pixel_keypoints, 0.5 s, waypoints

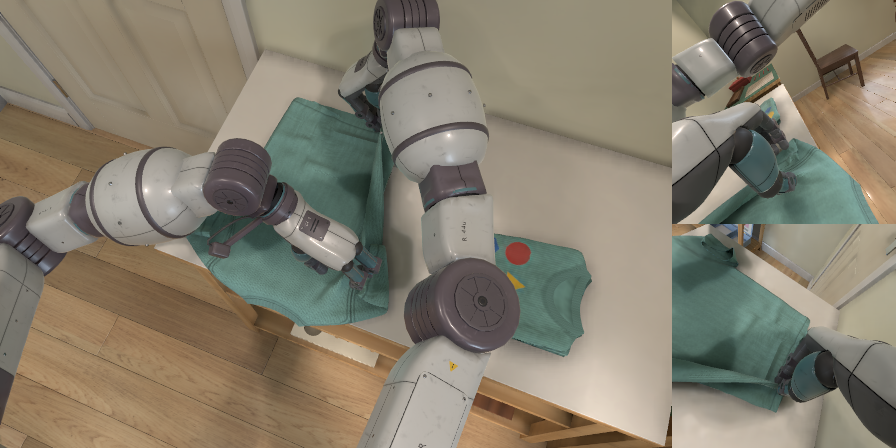R 86 -198 1083, 38 51 77, -82 -20 54, 0, tips 19 53 153, 31 64 156, 6 63 154. L 4 79 934, 19 44 88, -92 -24 32, 42, tips 21 -27 153, 30 -89 154, 6 -89 155. Base. Camera 1743, -6 -39 -92

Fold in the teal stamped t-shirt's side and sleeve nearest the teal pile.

R522278499548346500539344500t507535484i497473487m500490495 L518549493507581495545598497t499500500i500500500m500500500 B500500500
